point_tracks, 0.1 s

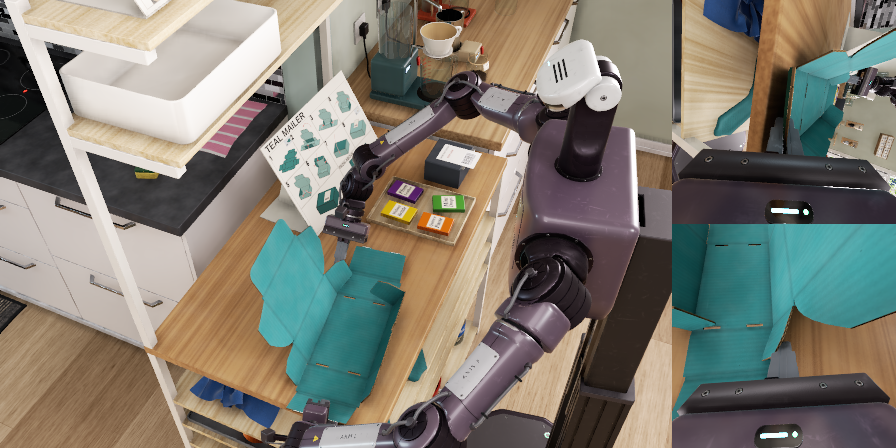R 5 105 1792, -23 96 13, -95 -25 20, 0. L -26 405 1532, 20 -23 95, 10 -96 -25, 3. Base. Camera 1374, -5 -71 -70
0: (347.9, 218.8, 1.776)
1: (340.7, 264.6, 1.790)
2: (333.4, 262.6, 1.794)
10: (310.8, 434.2, 1.417)
11: (323.8, 401.3, 1.529)
12: (322.8, 410.5, 1.535)
base: (0.000, 0.000, 0.000)

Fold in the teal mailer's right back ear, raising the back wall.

0: (350.9, 226.7, 1.740)
1: (343.6, 273.0, 1.759)
2: (336.2, 270.9, 1.763)
10: (311.1, 432.0, 1.423)
11: (323.7, 399.3, 1.534)
12: (322.9, 407.6, 1.539)
